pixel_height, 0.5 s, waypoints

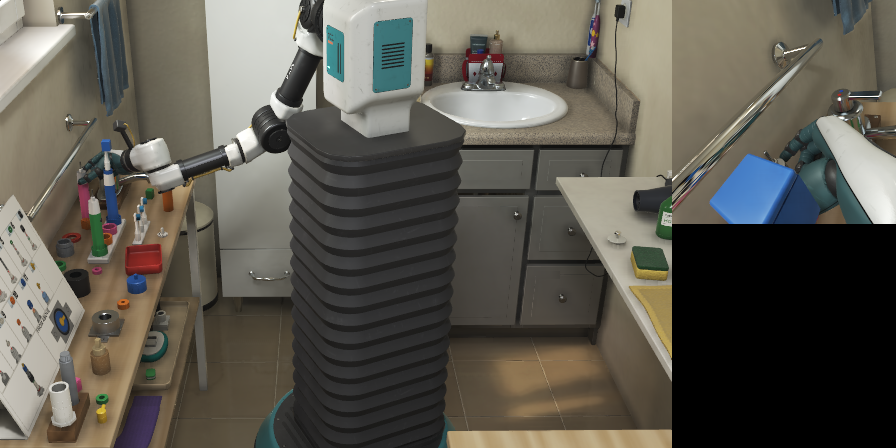R -646 913 2114, -83 50 -23, -27 0 96, 21, tips 15 21 124, 15 72 126, 6 43 74, -10 40 66, -21 39 59. Base. Camera 1040, 0 44 90, 100 0 0

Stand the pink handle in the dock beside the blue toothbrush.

R082175127500500500491t500507500i500492500m500500500r500500500l500500500
